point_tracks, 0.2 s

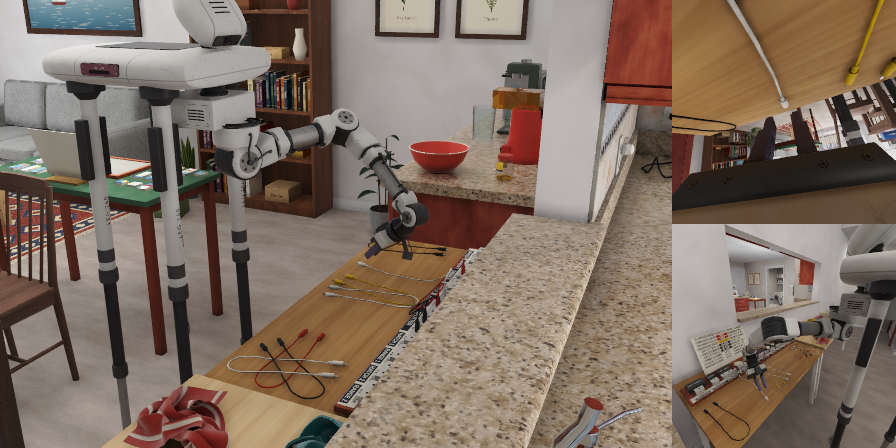R 113 91 2121, -52 52 68, -67 25 -70, 24. Base. Camera 1564, -1 -94 -33
0: (393.1, 232.6, 2.039)
1: (375.6, 250.0, 2.137)
2: (366.6, 254.0, 2.106)
base: (0.000, 0.000, 0.000)

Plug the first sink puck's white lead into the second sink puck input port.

0: (391.7, 234.0, 2.045)
1: (374.0, 251.4, 2.142)
2: (365.2, 255.4, 2.111)
